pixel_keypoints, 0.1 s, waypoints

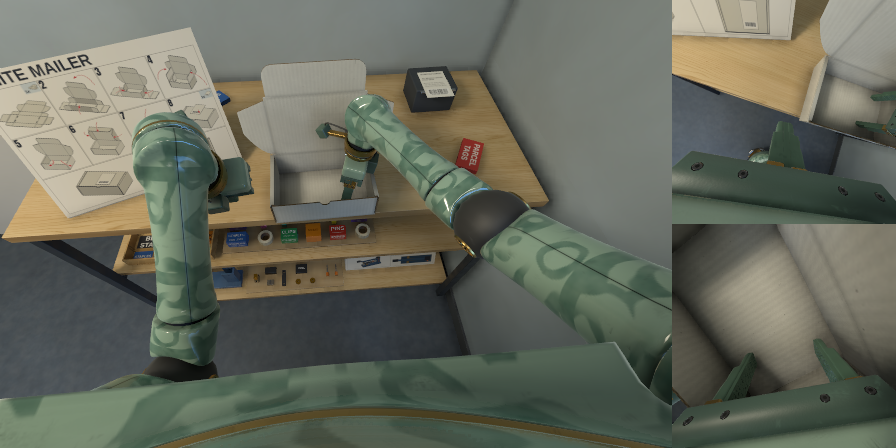R 31 -95 723, -14 49 86, 20 -84 50, 80. L -190 -52 536, -5 12 99, 98 -18 7, 0. Base. Camera 1407, 0 -52 -86

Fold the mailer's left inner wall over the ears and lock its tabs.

R522383529507458524517411527 L370428505401454504390457504 B500500500
